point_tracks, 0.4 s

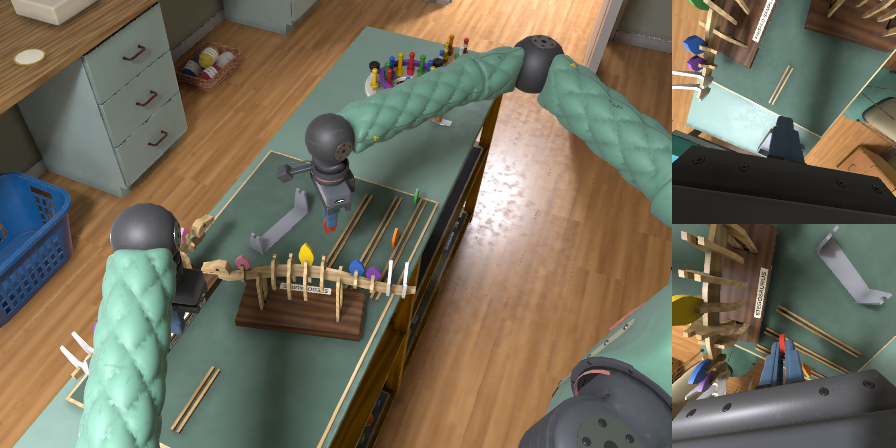R -12 -10 1203, -1 67 74, -32 -70 64, 5. L -250 158 937, 0 68 73, 99 11 -10, 0. Camera 1069, 0 -68 -73
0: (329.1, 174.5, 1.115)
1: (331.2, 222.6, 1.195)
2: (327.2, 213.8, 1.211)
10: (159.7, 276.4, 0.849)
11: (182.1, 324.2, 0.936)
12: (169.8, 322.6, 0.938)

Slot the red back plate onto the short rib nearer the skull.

0: (292.2, 178.9, 1.045)
1: (294.8, 228.8, 1.127)
2: (294.8, 220.9, 1.140)
10: (159.6, 276.2, 0.849)
11: (182.0, 324.0, 0.936)
12: (169.7, 322.4, 0.938)
